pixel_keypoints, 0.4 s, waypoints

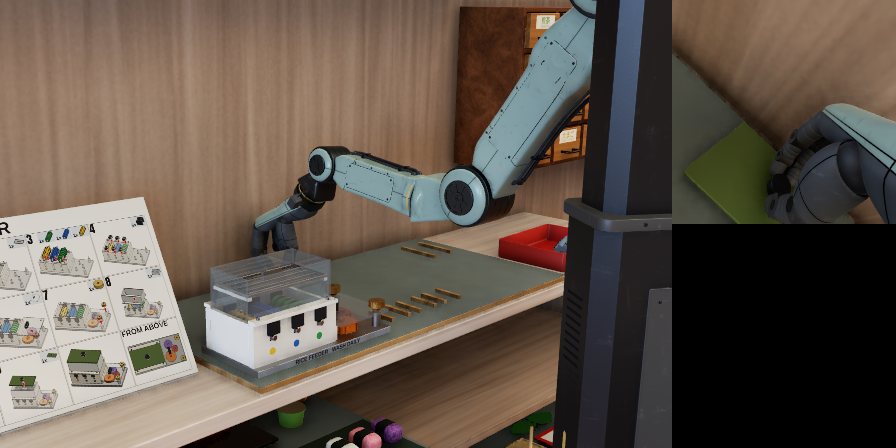R -121 94 1826, -1 97 24, -80 -15 58, 19, tips 20 37 149, 31 75 150, 8 74 149, -14 48 75. Base. Camera 579, 1 -97 -24

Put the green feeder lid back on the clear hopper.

R439455495444543497435540493t501512497i499493498m500494498r500501496 B500500500
